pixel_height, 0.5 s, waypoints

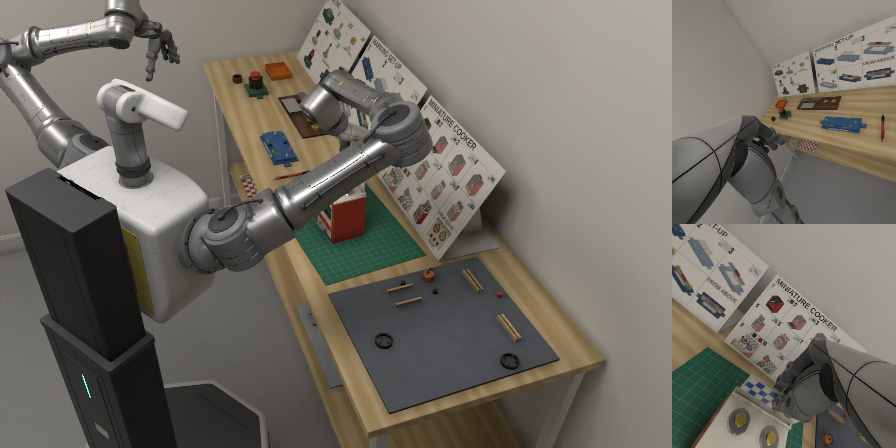R 81 942 1419, 3 100 -1, 92 -2 39, 0, tips 17 41 135, 26 57 136, 7 58 135, -11 45 62. L -446 770 1609, 0 100 0, -30 0 -95, 104, tips 9 10 133, 25 -112 135, 6 -113 135, -11 -113 131. Base. Camera 1148, 2 63 78, 100 -3 0

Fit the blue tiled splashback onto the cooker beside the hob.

R355167194500500500499t498508498i499494498m499497498r500499501 L162067378 B500500500
